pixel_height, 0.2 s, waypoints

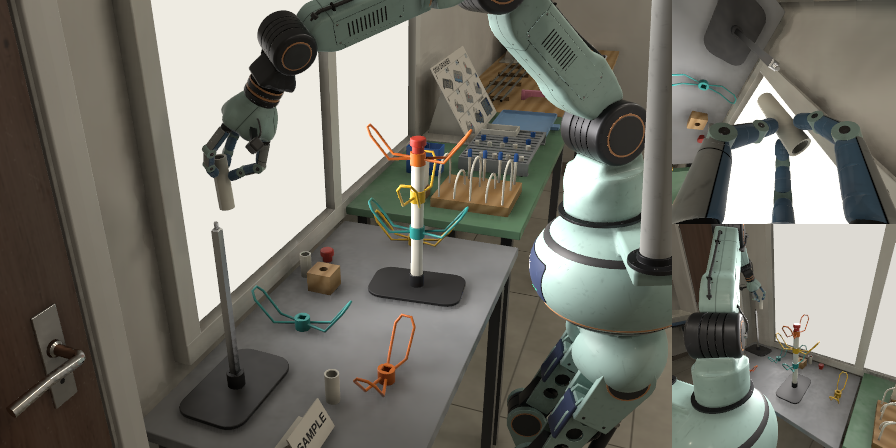R -206 399 1086, -50 85 17, -81 -52 26, 22, tips 0 -16 144, 20 9 145, -18 8 145. Base. Camera 830, -2 43 90, 100 4 0

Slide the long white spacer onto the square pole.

R216173435498497501485t500503499i486497494m513499494 B500500500
